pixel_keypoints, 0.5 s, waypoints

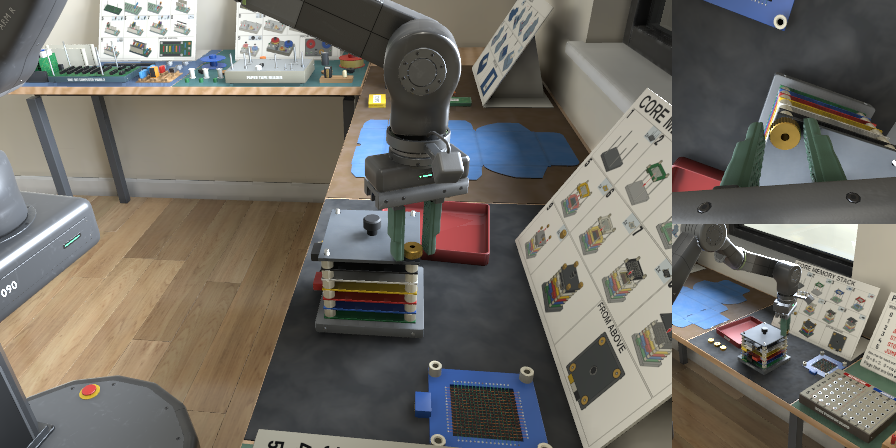R 95 27 665, 3 86 51, -96 18 -24, 31. Base. Camera 1241, -4 -86 -50

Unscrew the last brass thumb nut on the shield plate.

R579398500590542466562520532 B500500500
